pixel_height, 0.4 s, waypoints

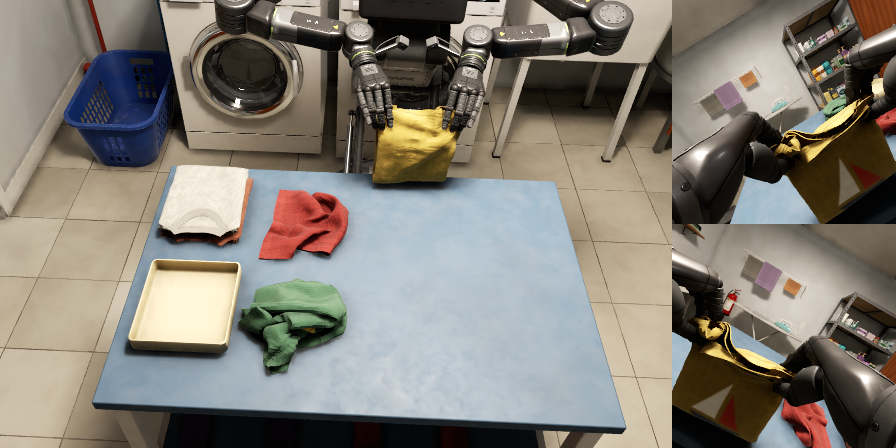R 127 861 1128, 22 79 -58, 6 -60 -80, 3, tips 15 34 125, 22 53 126, 3 51 127, -12 47 122, -28 85 110. L 266 860 1123, -26 79 -56, 12 60 79, 2, tips 16 -35 124, 22 -53 127, 3 -50 127, -13 -47 122, -28 -88 110. Base. Camera 1034, 1 73 69, 100 -2 0

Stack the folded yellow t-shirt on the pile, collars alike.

R389093258558500499497t507548472i496471484m503482490r500501500l500503499 L454095258558500498498t506455473i496531483m502516491r500500500l500501500 B500500500
